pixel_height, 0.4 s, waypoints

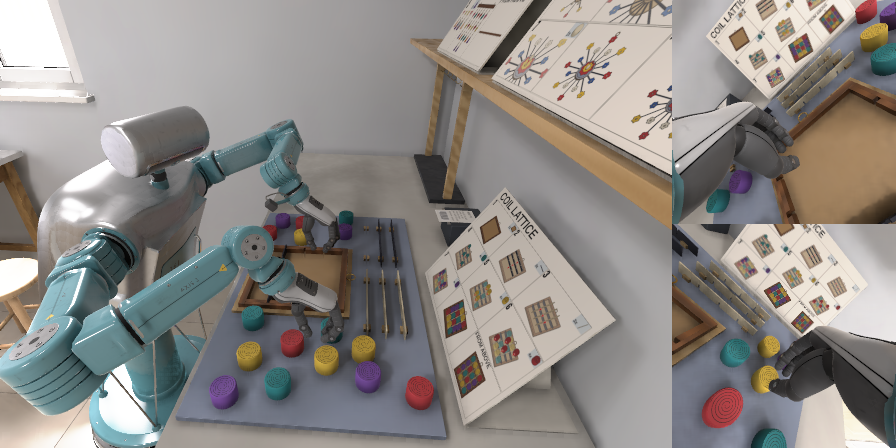R -30 516 482, 0 100 0, 100 0 -7, 16, tips 15 32 125, 21 62 125, 4 63 125. L -35 528 784, -3 100 -2, -100 -3 8, 16, tips 15 -31 124, 22 -62 125, 5 -62 125. Base. Camera 616, 1 51 86, 100 -1 0

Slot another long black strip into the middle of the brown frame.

R316330100500500500501t500500500i500500500m500500500 L367231086501499497501t500500500i500500500m500500500
